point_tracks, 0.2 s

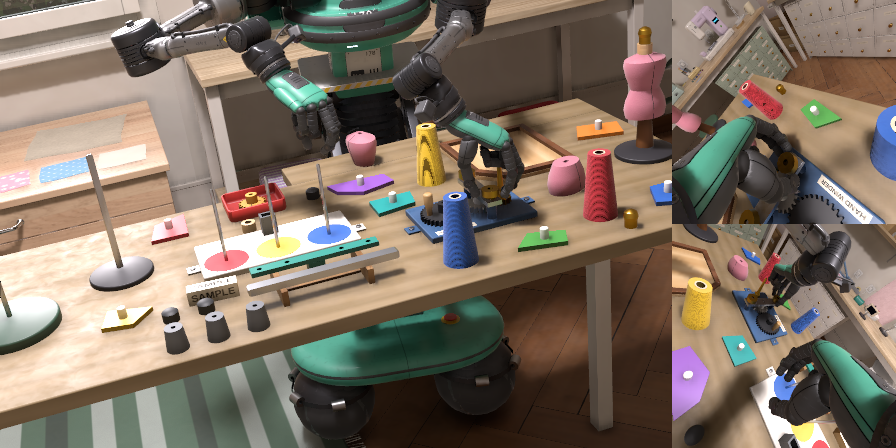R -33 -140 1571, 14 90 42, 77 17 -61, 30, tips 15 24 125, 24 69 125, 6 69 126, -10 40 66, -22 39 60. L 254 -58 1478, 13 90 41, -98 4 21, 33, tips 15 -23 124, 23 -71 125, 6 -71 125, -10 -41 65, -22 -40 59. Camera 671, -14 -90 -42
0: (305.7, 76.7, 1.520)
1: (305.5, 141.1, 1.586)
2: (327.2, 144.4, 1.555)
3: (0.015, 0.024, 0.125)
4: (0.024, 0.069, 0.125)
5: (0.006, 0.069, 0.126)
6: (-0.010, 0.040, 0.066)
7: (-0.022, 0.039, 0.060)
10: (484.9, 118.7, 1.429)
11: (473.0, 188.8, 1.484)
12: (505.3, 187.2, 1.473)
13: (0.015, -0.023, 0.124)
14: (0.023, -0.071, 0.125)
15: (0.006, -0.071, 0.125)
16: (-0.010, -0.041, 0.065)
17: (-0.022, -0.040, 0.059)

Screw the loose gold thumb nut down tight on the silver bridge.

0: (305.4, 76.9, 1.520)
1: (305.2, 141.4, 1.586)
2: (327.0, 144.6, 1.555)
3: (0.015, 0.024, 0.124)
7: (-0.021, 0.039, 0.060)
10: (484.8, 118.9, 1.429)
11: (473.1, 188.9, 1.484)
12: (505.2, 187.3, 1.473)
13: (0.015, -0.024, 0.124)
14: (0.024, -0.069, 0.125)
15: (0.006, -0.069, 0.125)
17: (-0.021, -0.039, 0.059)
